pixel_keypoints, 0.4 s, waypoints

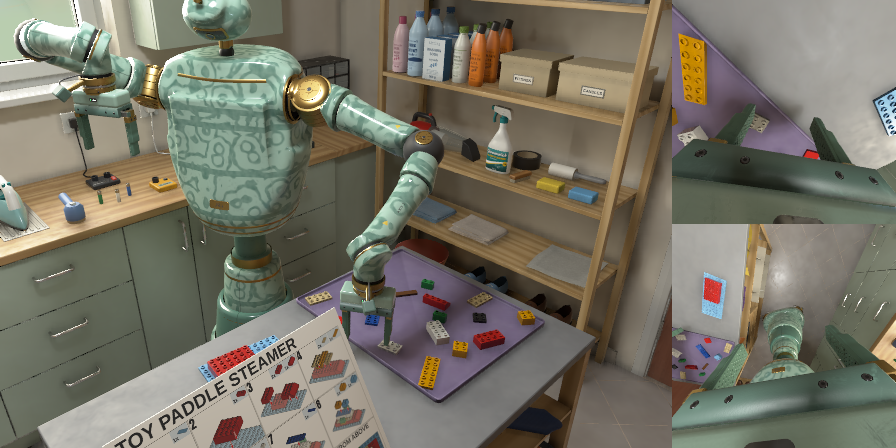R -483 -167 1206, 1 89 46, -94 -15 31, 110. L 67 244 1226, 0 89 45, -97 -12 23, 78. Base. Camera 838, -1 -89 -45

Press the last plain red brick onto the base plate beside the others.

R265300500 L597586517572654506615653527 B500500500
